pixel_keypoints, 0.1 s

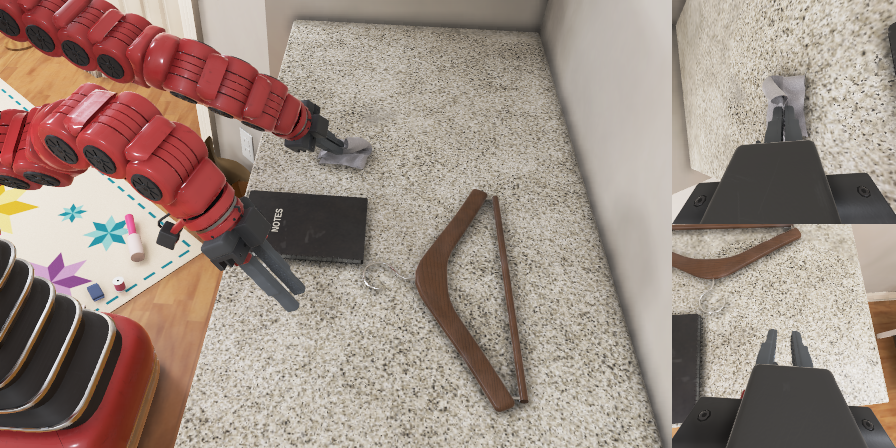R -57 90 805, 56 68 48, -25 69 -69, 17. L 2 -144 1169, 50 19 84, -13 98 -14, 2. Camera 757, 1 -71 -70

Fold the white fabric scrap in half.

R396511500 L466370502500401503502388502
